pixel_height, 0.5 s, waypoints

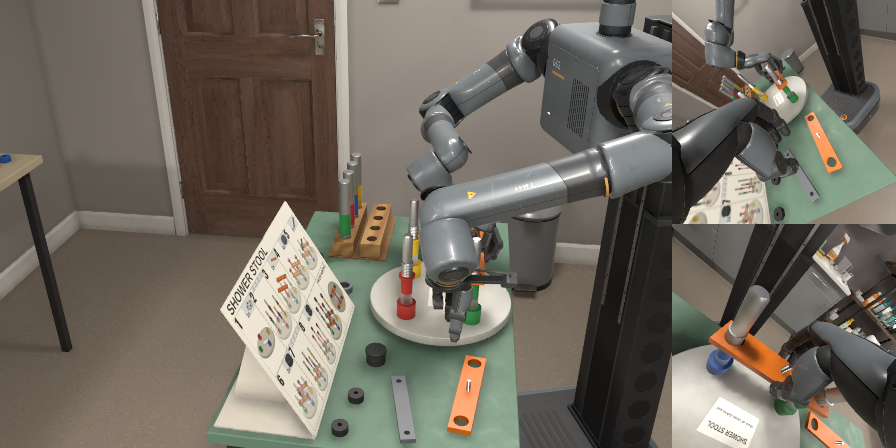R 285 768 1329, 2 100 -2, 99 -2 -17, 36, tips 17 21 123, 26 74 124, 6 74 124, -14 43 57. L 181 683 951, 0 100 0, -18 0 -98, 37, tips 16 -20 124, 26 -73 125, 6 -73 124, -13 -40 66. Base. Camera 916, -1 46 89, 100 3 0

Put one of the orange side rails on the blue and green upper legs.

R473251150500500500507t500496500i500503500m500504500r500499501 L455322233500500500520t500510500i501490500m500489500r500500500 B500500500
